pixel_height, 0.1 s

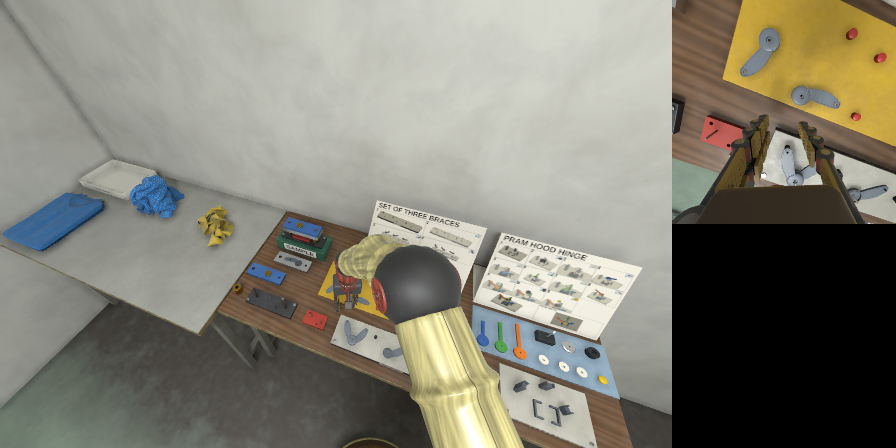R 36 904 432, -1 100 2, 100 1 6, 44. Base. Camera 975, 0 73 68, 100 0 0

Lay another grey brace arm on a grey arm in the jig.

R341289071503529500500 B500500500
